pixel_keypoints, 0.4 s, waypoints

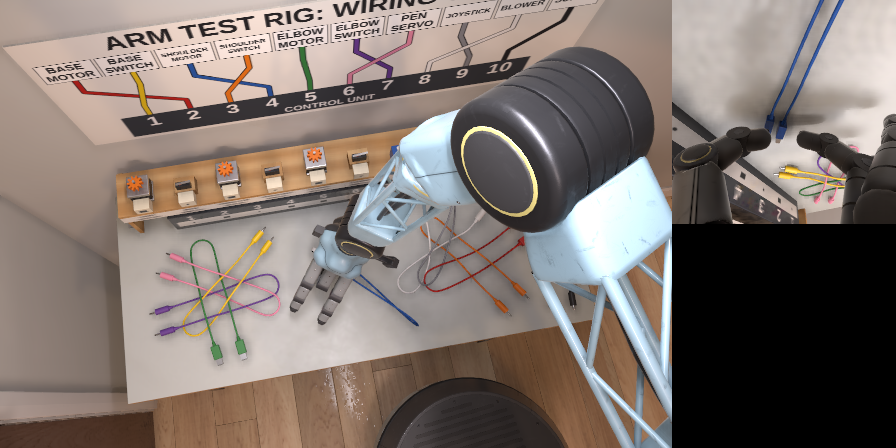R -9 69 1142, -20 23 95, -38 88 -30, 30, tips 0 -28 158, 30 125 157, 0 26 161, -30 124 157. Base. Camera 1157, 0 -30 -96

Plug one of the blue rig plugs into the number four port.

R510552500508555500498581503t500501500i500499501m500500500r500500500 B501500500
